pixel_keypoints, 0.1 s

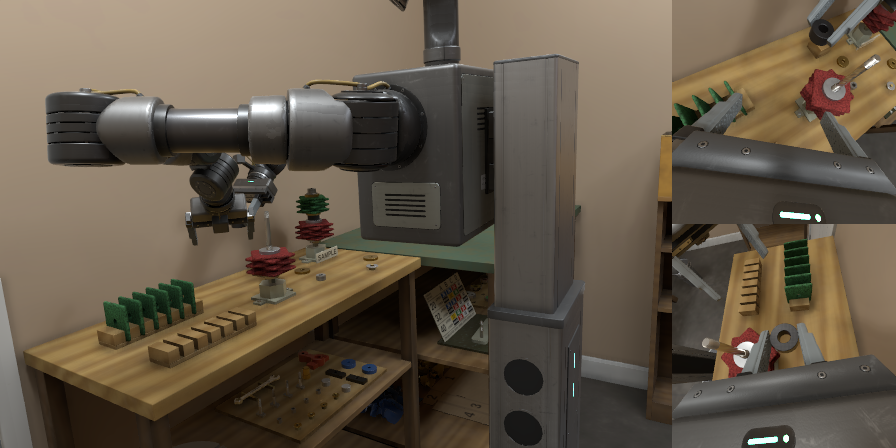R -244 -11 1313, -30 79 -53, -89 -4 45, 37. L -251 27 1161, -10 57 81, 98 -10 19, 110. Base. Camera 418, -6 -98 -19

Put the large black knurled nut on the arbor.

R430409487425462486408462479 L382468500416512500357521500 B500500500
